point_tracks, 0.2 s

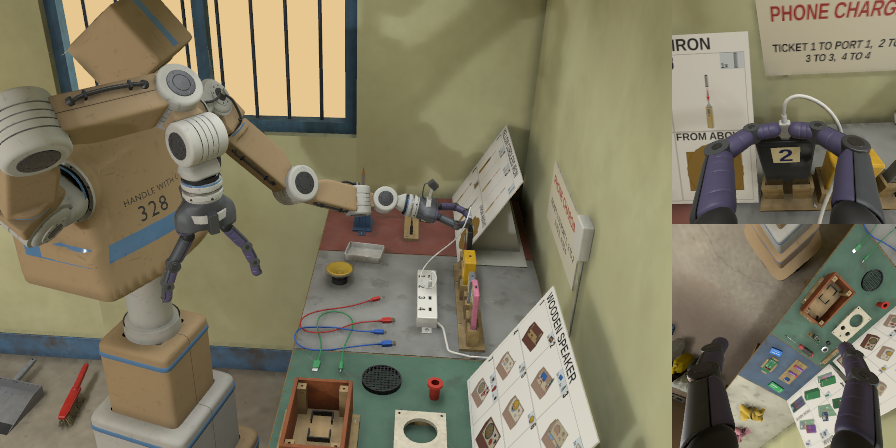R -193 88 1104, 1 88 48, 87 -24 42, 126, tips 0 -74 146, 0 74 147. L 358 -13 1858, 98 21 0, -10 48 -87, 7, tips 0 13 130, 0 -11 131. Base. Camera 1854, -1 -88 -48
0: (204.1, 211.3, 1.046)
1: (166.1, 292.5, 1.073)
2: (254.7, 266.9, 1.135)
3: (0.000, -0.074, 0.146)
4: (0.000, 0.074, 0.147)
10: (426.4, 208.4, 1.858)
11: (471.2, 220.6, 1.846)
12: (470.6, 215.7, 1.870)
13: (0.000, 0.013, 0.130)
14: (0.000, -0.011, 0.131)
base: (0.000, 0.000, 0.000)

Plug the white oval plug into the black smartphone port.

0: (204.4, 211.5, 1.046)
1: (166.2, 292.7, 1.073)
2: (254.9, 267.2, 1.135)
10: (426.3, 211.0, 1.860)
11: (471.0, 222.8, 1.852)
12: (470.5, 219.2, 1.870)
13: (0.000, 0.001, 0.123)
14: (0.000, 0.008, 0.119)
